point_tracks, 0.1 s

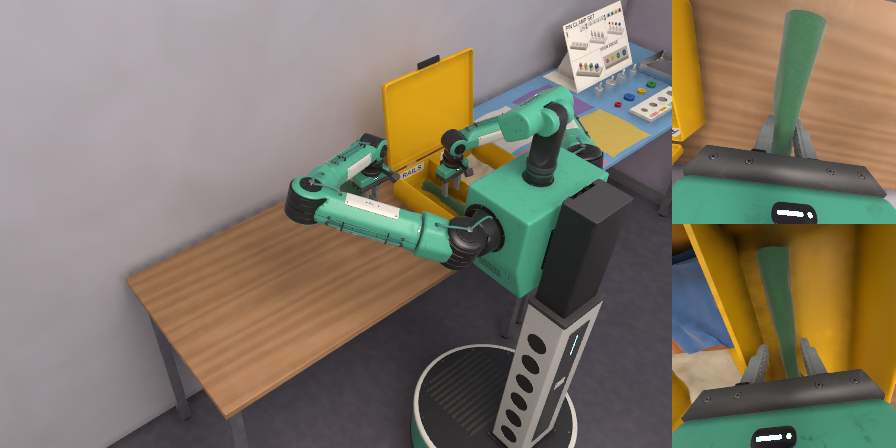R 406 -121 2279, 7 71 70, -79 47 -40, 47. L 108 -72 2028, 2 74 68, -79 42 -44, 26. Base. Camera 1519, -1 -74 -67
0: (451.6, 162.4, 2.195)
1: (456.3, 184.5, 2.292)
2: (442.8, 192.9, 2.266)
10: (370.1, 170.0, 1.947)
11: (363.6, 203.1, 2.018)
12: (374.8, 197.2, 2.038)
base: (0.000, 0.000, 0.000)

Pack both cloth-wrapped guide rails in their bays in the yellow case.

0: (453.0, 156.5, 2.180)
1: (457.3, 179.3, 2.277)
2: (443.7, 187.5, 2.250)
10: (375.2, 167.7, 1.953)
11: (369.7, 200.2, 2.026)
12: (378.5, 195.6, 2.042)
